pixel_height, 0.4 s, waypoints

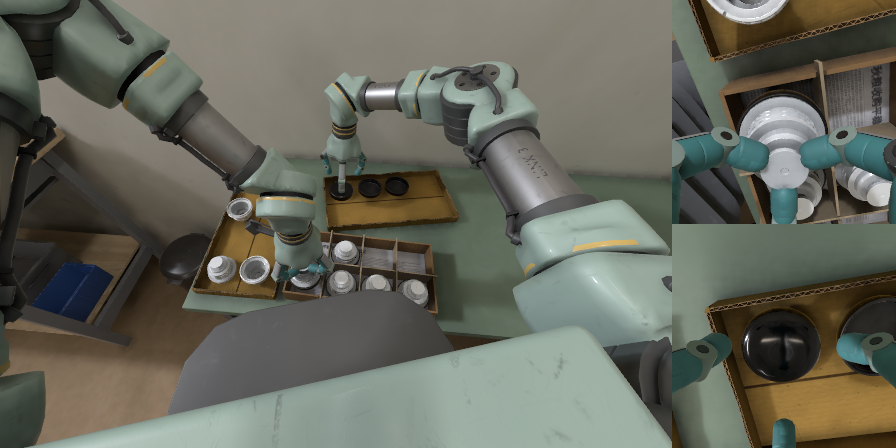R 20 520 543, 0 100 0, 83 0 -56, 81, tips 0 -48 146, 42 25 146, -42 24 146. L -70 495 237, -1 100 4, -19 -4 98, 23, tips 0 20 131, 16 -10 130, -17 -10 130. Base. Camera 591, 0 81 58, 100 0 0

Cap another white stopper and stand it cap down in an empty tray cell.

R342176071500500500501t500500500i500500500m499499500 L304274053500500500485t500486491i482511486m518510487 B500500500
